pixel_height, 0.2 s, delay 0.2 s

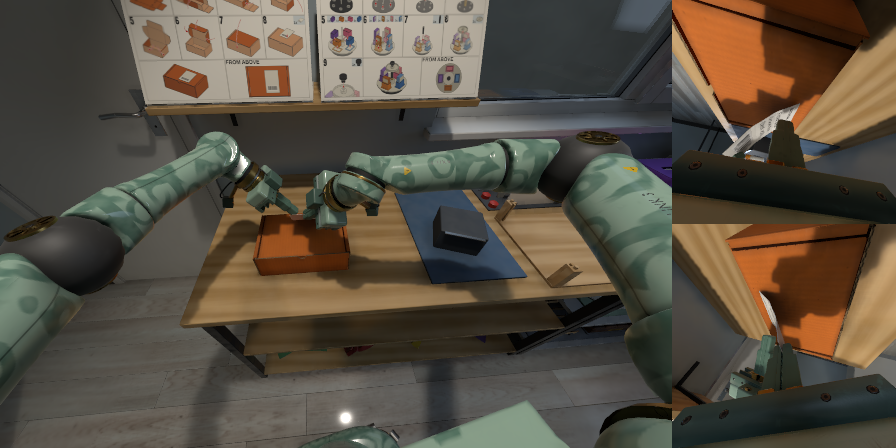R -65 367 389, -54 75 39, 8 50 -86, 0. L -115 403 442, 61 79 5, -9 1 100, 0. Base. Head -14 46. Camera 531, 0 72 70, 100 0 0

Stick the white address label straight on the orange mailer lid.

R309227131500501500499 L307213113500500500500 B500500500
